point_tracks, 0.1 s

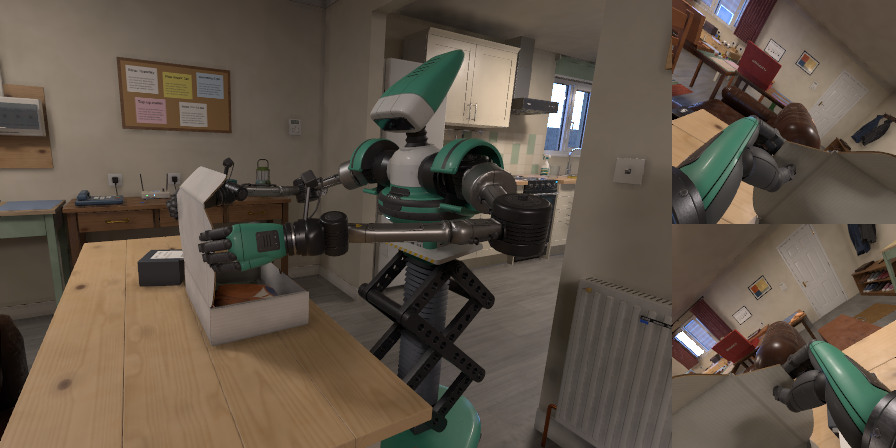R -427 -48 1010, -1 43 -90, -99 -13 -5, 6, tips 15 35 124, 21 55 126, 4 56 125, -13 57 122, -27 57 109. L -224 29 667, -86 10 51, 50 -6 86, 11, tips 15 -31 124, 21 -58 125, 4 -56 126, -12 -56 122, -28 -57 110. Base. Camera 1205, 3 -98 -21
0: (193.6, 189.8, 1.118)
1: (182.8, 206.0, 1.011)
2: (173.2, 204.7, 1.009)
3: (0.015, 0.035, 0.124)
4: (0.021, 0.055, 0.126)
5: (0.004, 0.056, 0.125)
6: (-0.013, 0.057, 0.122)
7: (-0.027, 0.057, 0.109)
10: (261.0, 232.9, 0.606)
11: (217.2, 238.2, 0.680)
12: (203.5, 239.9, 0.653)
13: (0.015, -0.031, 0.124)
14: (0.021, -0.058, 0.125)
15: (0.004, -0.056, 0.126)
16: (-0.012, -0.056, 0.122)
17: (-0.028, -0.057, 0.110)
base: (0.000, 0.000, 0.000)

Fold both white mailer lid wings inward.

0: (193.6, 189.8, 1.118)
1: (181.8, 205.8, 1.011)
2: (174.4, 204.8, 1.010)
3: (0.015, 0.038, 0.124)
4: (0.021, 0.051, 0.126)
5: (0.004, 0.052, 0.125)
6: (-0.013, 0.051, 0.122)
7: (-0.028, 0.053, 0.109)
10: (260.9, 233.0, 0.606)
11: (215.6, 238.4, 0.677)
12: (205.2, 239.7, 0.657)
13: (0.015, -0.035, 0.124)
14: (0.021, -0.053, 0.125)
15: (0.004, -0.051, 0.126)
16: (-0.012, -0.051, 0.122)
17: (-0.027, -0.055, 0.109)
